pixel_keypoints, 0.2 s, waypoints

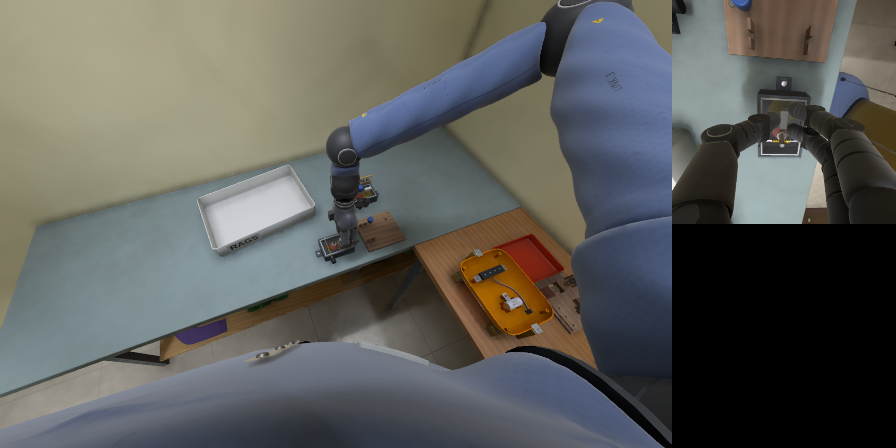R 26 45 844, 1 60 80, 37 74 -56, 8, tips 0 -16 176, 15 15 178, -15 15 178. Base. Head 3 57. Camera 1615, 0 -55 -84

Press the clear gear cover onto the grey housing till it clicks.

R507485499504511502509525495t500498499i500503499m500504499 B500500500 E501499
